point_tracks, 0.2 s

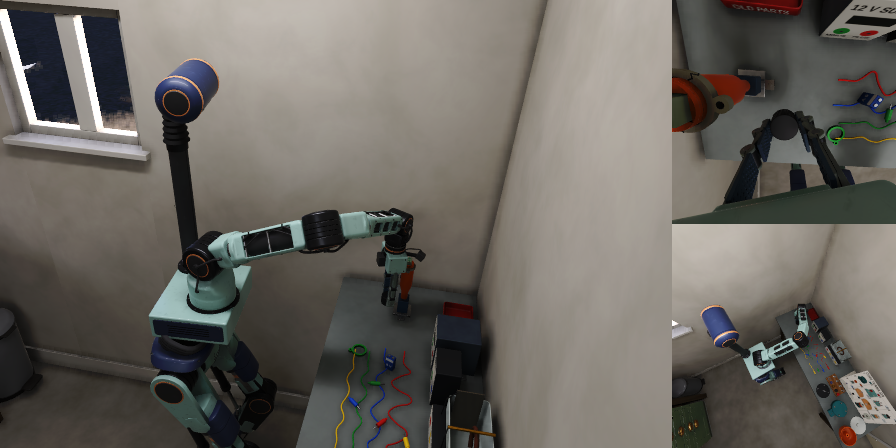R 171 231 1669, -5 85 52, 15 52 -84, 41. Base. Camera 1186, 4 -85 -52
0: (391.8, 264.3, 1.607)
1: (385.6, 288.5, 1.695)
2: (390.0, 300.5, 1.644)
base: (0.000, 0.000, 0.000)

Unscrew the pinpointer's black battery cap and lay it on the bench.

0: (389.1, 277.4, 1.628)
1: (384.3, 301.4, 1.712)
2: (386.3, 311.9, 1.668)
